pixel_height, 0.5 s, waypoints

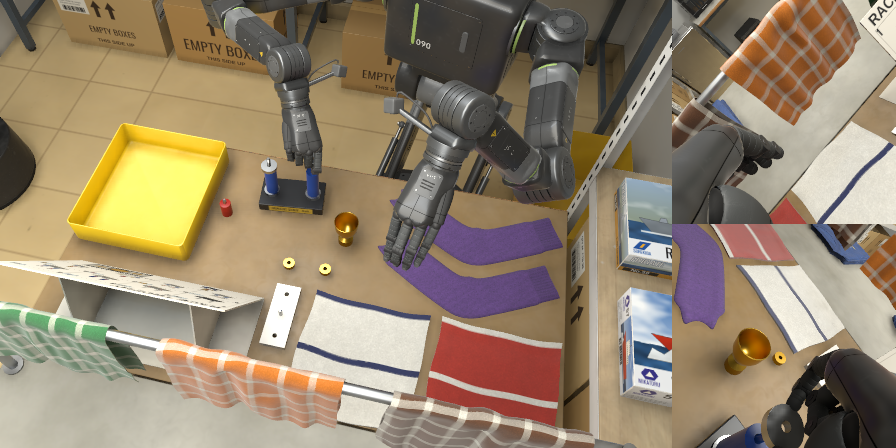R -44 1024 813, 0 100 0, 26 0 -97, 18, tips 17 23 106, 17 69 108, 6 45 64, -10 42 58, -22 41 52. L 126 832 521, 0 100 0, 50 0 87, 96, tips 15 12 123, 21 -106 124, 4 -106 125, -13 -107 122, -28 -104 102. Base. Camera 1173, 1 84 54, 100 -1 0

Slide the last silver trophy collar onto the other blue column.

R310164140500500500485t499501499i501496499m500500501r500500500l500500500 L406229342
